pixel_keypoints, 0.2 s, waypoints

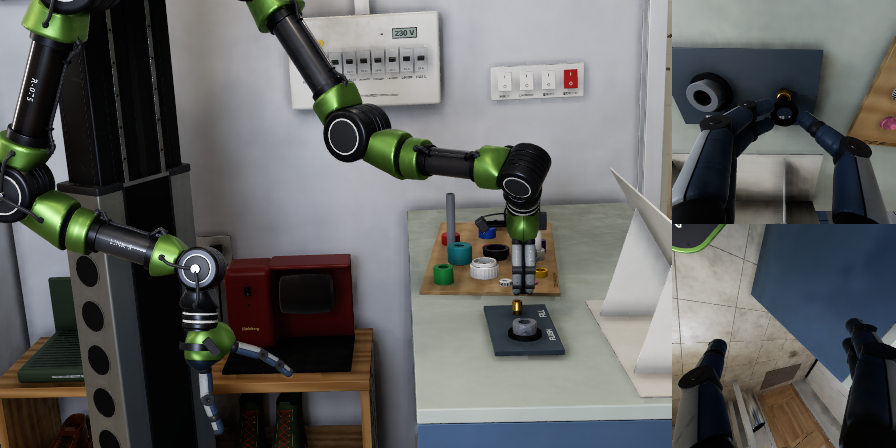R -145 293 1528, 60 78 17, 75 -62 23, 126, tips 0 -75 146, 12 74 147, -12 74 147. L 343 108 1657, 5 97 26, 15 -26 95, 25, tips 0 23 146, 12 -19 147, -12 -18 147. Base. Camera 1500, -5 -97 -26

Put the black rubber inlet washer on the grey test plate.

R371675500t500500500i500500500m500500500 L681497501681585499682595503t500498500i500502499m500501500 B500500500
